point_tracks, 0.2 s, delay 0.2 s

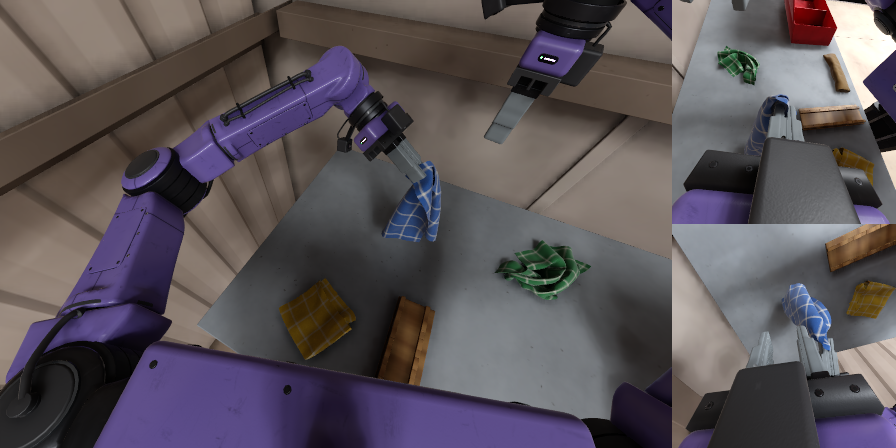R 258 -152 373, -2 56 83, -58 66 -47, 34. L 149 -93 435, 67 73 14, -62 66 -42, 2. Base. Head 9 56. Camera 600, 0 -56 -83
0: (562.4, 31.2, 0.274)
1: (504.5, 117.6, 0.385)
2: (495.5, 134.0, 0.360)
10: (373.8, 120.0, 0.419)
11: (413.8, 175.2, 0.431)
12: (419.6, 168.3, 0.440)
base: (0.000, 0.000, 0.000)
head: (0.151, 0.978)

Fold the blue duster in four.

0: (559.4, 31.5, 0.287)
1: (506.7, 117.0, 0.396)
2: (487.7, 127.1, 0.377)
10: (368.2, 100.2, 0.392)
11: (404.8, 162.4, 0.422)
12: (410.4, 155.1, 0.433)
head: (0.151, 0.976)
